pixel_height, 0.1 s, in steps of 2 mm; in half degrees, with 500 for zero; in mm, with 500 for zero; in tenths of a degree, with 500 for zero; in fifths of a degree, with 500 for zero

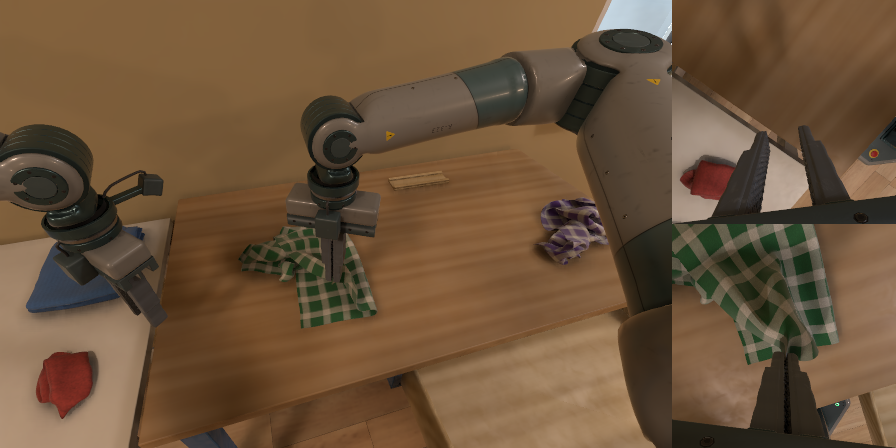R -3 425 353, 0 100 0, 98 0 -22, 2. L -295 427 277, 0 100 0, 87 0 -49, 32. Base. Head -14 41. Camera 1384, 0 66 75, 100 0 0

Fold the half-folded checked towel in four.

R345263484500486500498 L163308477 B500500500 E500500
